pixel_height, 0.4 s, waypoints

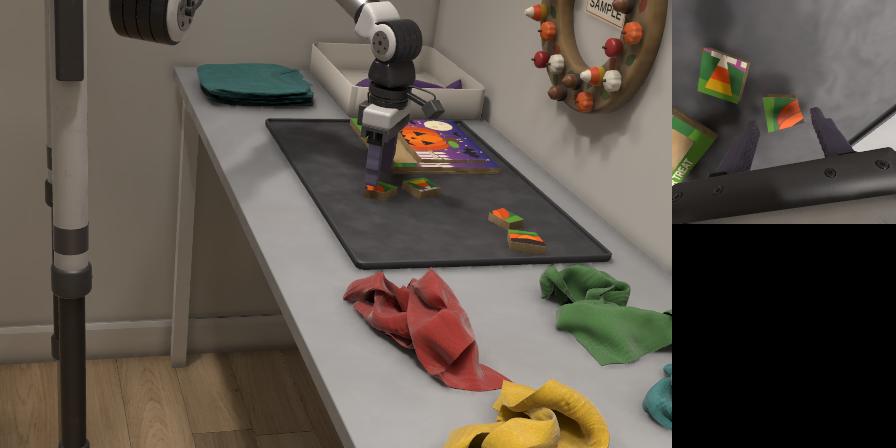R 139 615 1618, 0 100 1, -36 1 -93, 62. Base. Camera 663, 4 41 91, 99 -11 0

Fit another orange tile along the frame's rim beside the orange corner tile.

R379181029500501500500 B500500500
